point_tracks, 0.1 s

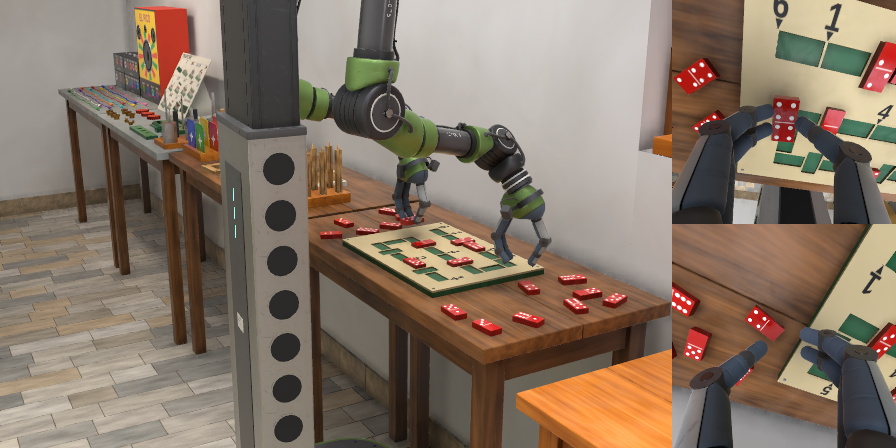R 383 68 1785, 1 96 30, -84 -15 51, 36, tips 0 -27 145, 12 26 147, -12 26 147. L 185 -20 2086, 2 96 29, 55 24 -80, 22, tips 0 21 145, 12 -19 147, -12 -19 147. Base. Camera 1452, -2 -96 -29
0: (522.0, 200.1, 1.750)
1: (531.5, 258.0, 1.771)
2: (506.0, 253.3, 1.800)
3: (0.000, -0.027, 0.145)
4: (0.012, 0.026, 0.147)
5: (-0.012, 0.026, 0.147)
10: (411.4, 166.6, 2.051)
11: (416.5, 216.7, 2.069)
12: (405.7, 212.7, 2.103)
13: (0.000, 0.021, 0.145)
14: (0.012, -0.019, 0.147)
15: (-0.012, -0.019, 0.147)
base: (0.000, 0.000, 0.000)

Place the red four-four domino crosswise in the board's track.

0: (558.9, 204.5, 1.717)
1: (566.5, 264.6, 1.731)
2: (544.3, 257.6, 1.773)
3: (0.000, -0.026, 0.145)
4: (0.012, 0.025, 0.147)
10: (399.4, 173.7, 1.991)
11: (402.7, 224.5, 2.015)
12: (396.1, 221.7, 2.038)
13: (0.000, 0.012, 0.142)
14: (0.012, -0.012, 0.145)
15: (-0.012, -0.012, 0.145)
